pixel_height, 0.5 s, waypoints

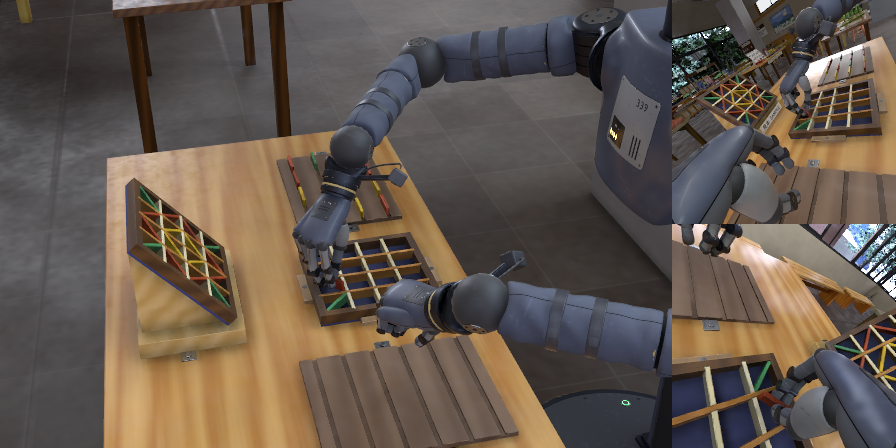R -39 892 1274, 2 100 -8, -56 -5 -83, 1, tips 15 38 124, 23 54 125, 7 54 125, -10 43 56, -22 41 51. L 79 837 1057, -6 94 33, 72 27 -64, 24, tips 15 -27 124, 24 -66 125, 6 -66 126, -10 -40 66, -21 -39 60. Base. Camera 929, -2 53 85, 100 3 0

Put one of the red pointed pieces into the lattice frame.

R330279032504500507499t501514495i499493497m498491495r500500500l501499501 L409329093500500500499t500499500i500500500m500500500r500500500l500500500 B500500500
